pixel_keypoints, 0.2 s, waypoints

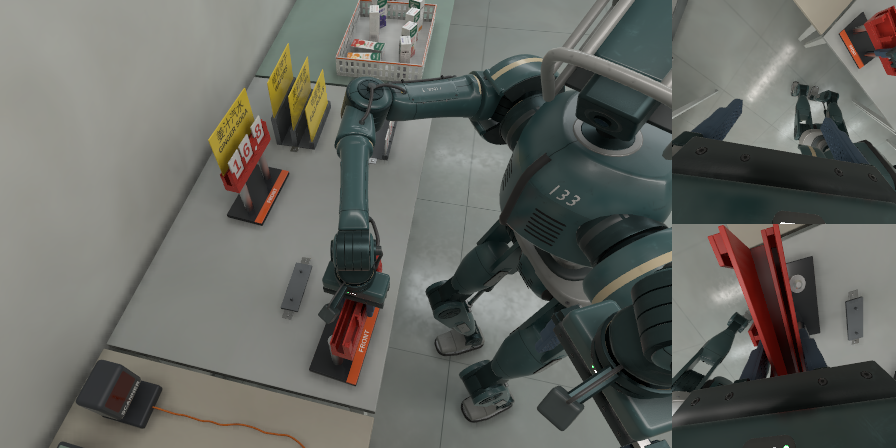R 43 161 863, 7 57 82, -94 -23 25, 40. L 259 185 477, 7 57 82, -26 -78 57, 110. Base. Camera 1822, -7 -57 -82

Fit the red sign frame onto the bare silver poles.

R507577518516622523506617511 L791702500
